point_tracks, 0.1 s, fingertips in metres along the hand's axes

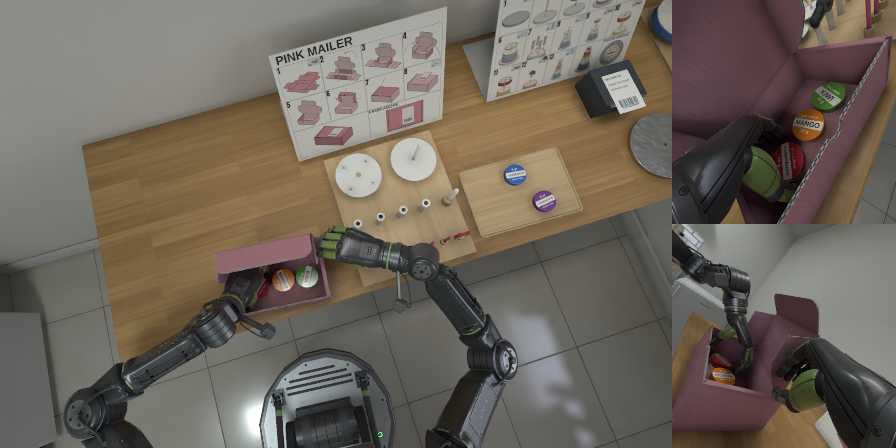R -21 69 941, -66 2 75, -72 -30 -63, 14, tips 15 32 124, 20 60 125, 4 62 125, -12 63 122, -27 64 110. L -196 155 1026, 1 22 98, -27 94 -21, 73, tips 14 -1 124, 21 -89 125, 4 -89 125, -12 -91 121, -27 -91 109. Base. Camera 1050, 0 -22 -97
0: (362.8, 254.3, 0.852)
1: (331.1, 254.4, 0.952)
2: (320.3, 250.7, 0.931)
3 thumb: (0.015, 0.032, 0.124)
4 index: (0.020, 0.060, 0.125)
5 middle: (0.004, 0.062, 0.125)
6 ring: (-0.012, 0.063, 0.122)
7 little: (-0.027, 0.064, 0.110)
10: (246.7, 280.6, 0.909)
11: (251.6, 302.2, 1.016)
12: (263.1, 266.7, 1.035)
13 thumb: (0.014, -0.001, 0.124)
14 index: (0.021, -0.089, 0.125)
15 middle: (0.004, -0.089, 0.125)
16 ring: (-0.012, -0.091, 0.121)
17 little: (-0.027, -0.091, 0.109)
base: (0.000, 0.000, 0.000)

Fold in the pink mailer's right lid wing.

0: (351.0, 263.7, 0.847)
1: (322.3, 258.2, 0.950)
2: (311.5, 252.7, 0.929)
3 thumb: (0.015, 0.033, 0.124)
4 index: (0.021, 0.063, 0.126)
10: (247.3, 281.6, 0.920)
11: (252.3, 302.5, 1.028)
12: (263.1, 268.7, 1.047)
13 thumb: (0.015, -0.005, 0.124)
14 index: (0.021, -0.090, 0.125)
16 ring: (-0.013, -0.092, 0.121)
17 little: (-0.028, -0.093, 0.108)
